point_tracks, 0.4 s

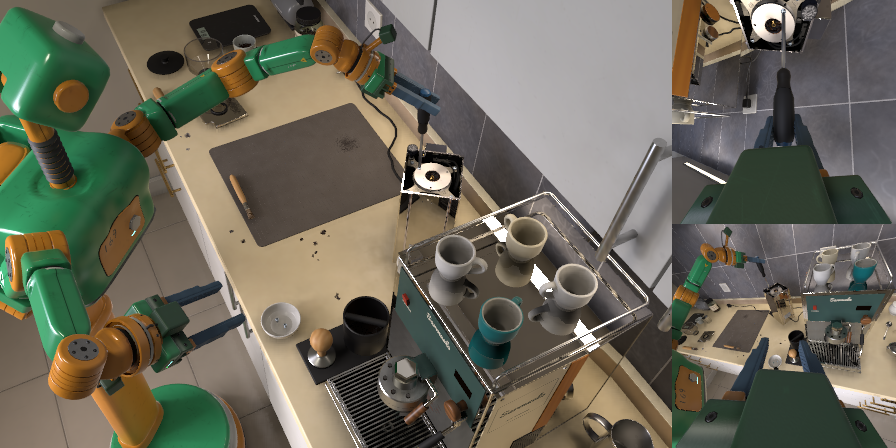R -151 109 908, 55 -19 81, 60 77 -23, 44. L 181 -226 1265, 86 39 31, 7 -71 70, 25. Camera 1262, 0 -63 -78
0: (154.3, 333.0, 0.810)
1: (209.5, 285.4, 0.915)
2: (236.3, 323.2, 0.901)
10: (377.5, 72.8, 1.227)
11: (431.1, 95.6, 1.281)
12: (431.9, 109.6, 1.249)

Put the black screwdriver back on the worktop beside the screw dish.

0: (155.8, 333.1, 0.811)
1: (210.7, 285.5, 0.915)
2: (237.5, 323.3, 0.901)
10: (378.2, 76.7, 1.235)
11: (430.7, 104.3, 1.281)
12: (432.2, 109.2, 1.265)
